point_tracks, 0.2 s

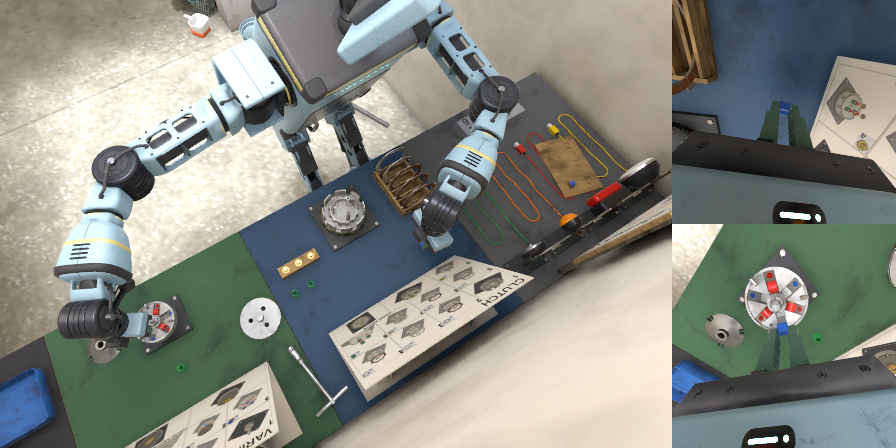R -462 253 905, 1 36 93, 100 -3 0, 14. L 242 49 1044, 2 38 92, 44 83 -35, 14. Base. Camera 1053, -1 -37 -93
0: (113.0, 323.5, 0.793)
1: (134.0, 329.5, 0.905)
2: (148.0, 329.2, 0.905)
10: (432.8, 224.2, 0.934)
11: (426.5, 246.0, 1.038)
12: (420.1, 235.7, 1.050)
base: (0.000, 0.000, 0.000)

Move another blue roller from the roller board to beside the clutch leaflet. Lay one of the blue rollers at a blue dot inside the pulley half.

0: (112.1, 324.4, 0.797)
1: (135.8, 330.5, 0.909)
2: (144.2, 330.2, 0.909)
10: (432.9, 224.1, 0.934)
11: (425.2, 243.8, 1.041)
12: (421.4, 237.7, 1.048)
